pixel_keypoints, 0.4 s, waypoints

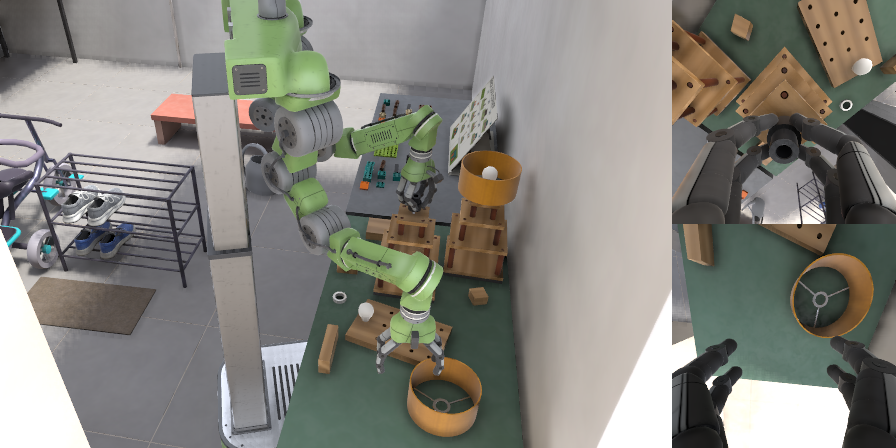R 159 303 1280, -1 81 59, 100 2 -2, 104, tips 18 -60 147, 18 60 147, -18 60 146, -18 -60 147. L 226 -60 1670, -1 81 59, -84 31 -44, 12, tips 20 13 145, 18 -14 145, -18 -14 145, -18 15 145. Base. Camera 1228, 1 -81 -59

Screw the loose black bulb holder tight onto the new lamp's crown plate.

R576647500541703500600706500t500499500i500500500m500500501r500500500 L581419505574475506580472503t498480490i502532482m502532481r502467481 B500500500
